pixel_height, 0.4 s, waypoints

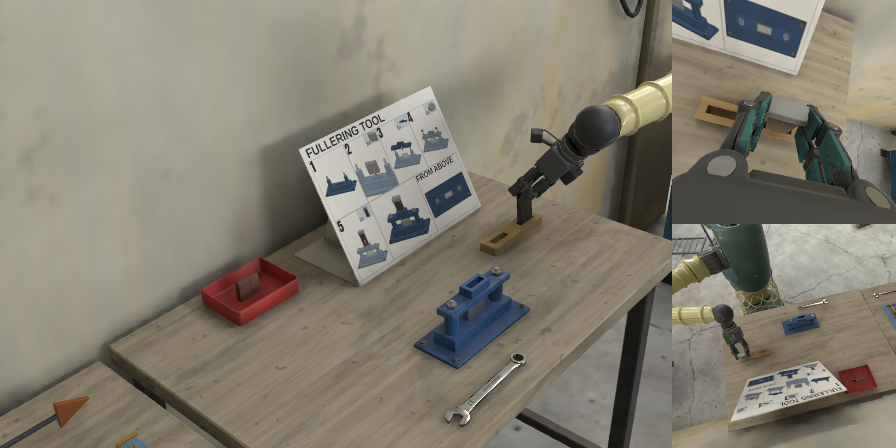R 370 890 1643, -45 79 42, 69 1 73, 44. Base. Camera 988, -3 50 86, 100 5 0

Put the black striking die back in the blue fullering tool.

R530157178501500501487 B500500500
